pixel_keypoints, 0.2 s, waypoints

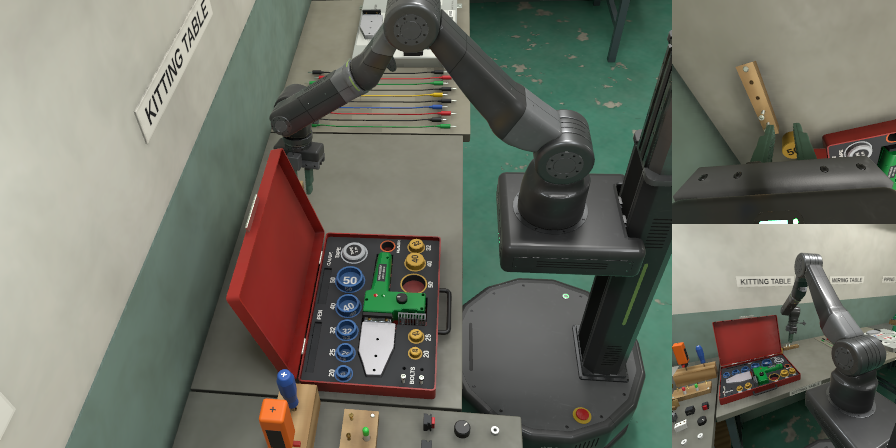R -82 -89 1625, 4 79 61, 95 16 -27, 26. Base. Camera 1191, -9 -69 -72

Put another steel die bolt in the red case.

R451379509447440508463444508 B500500500
